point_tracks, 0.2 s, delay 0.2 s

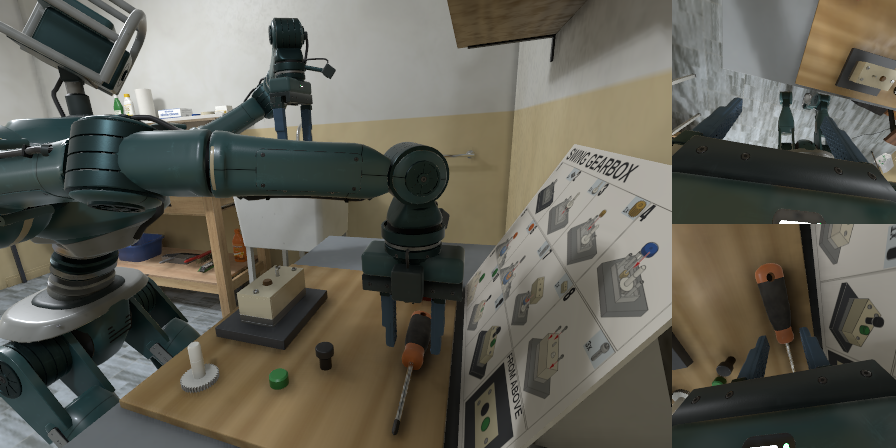R 97 143 429, 8 95 31, 93 4 -36, 44. L -89 -191 763, 6 96 26, -35 27 -90, 110. Base. Camera 1159, -6 -96 -26
0: (411.6, 248.6, 0.391)
1: (387.0, 332.9, 0.440)
2: (438.7, 341.3, 0.417)
10: (289.7, 79.9, 0.732)
11: (280.7, 138.9, 0.705)
12: (307.3, 136.3, 0.822)
base: (0.000, 0.000, 0.000)

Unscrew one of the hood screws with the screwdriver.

0: (411.8, 267.2, 0.398)
1: (387.8, 348.2, 0.447)
2: (438.6, 357.2, 0.424)
